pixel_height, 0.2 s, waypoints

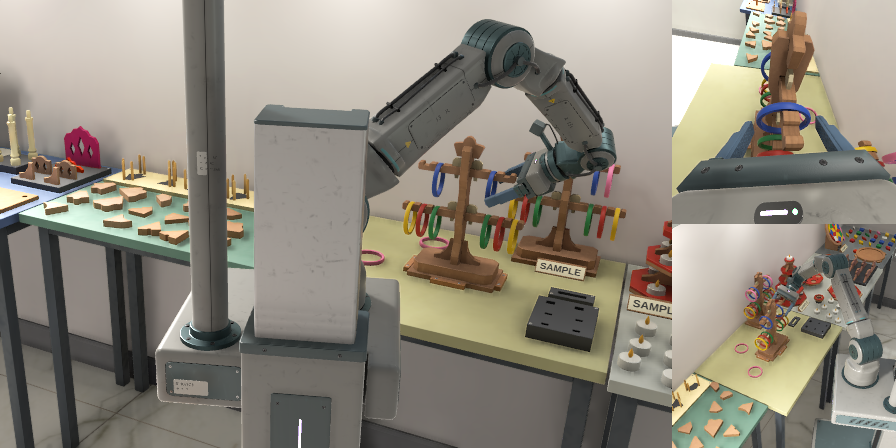R 361 477 1484, -69 55 46, 39 -26 88, 89. Base. Camera 692, 1 36 93, 100 -4 0

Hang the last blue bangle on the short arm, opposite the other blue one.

R497188216 B500500500
